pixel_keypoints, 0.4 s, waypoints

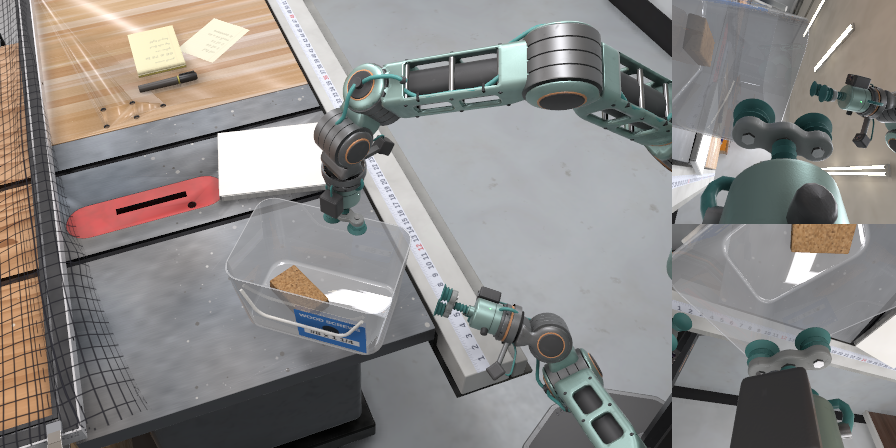R 15 -3 1183, 2 65 76, -83 -41 37, 40. L 175 129 1201, -94 -32 12, 10 -60 -80, 40. Camera 1148, -3 -65 -76

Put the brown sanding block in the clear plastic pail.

R515415497531503497501481497 L670647500
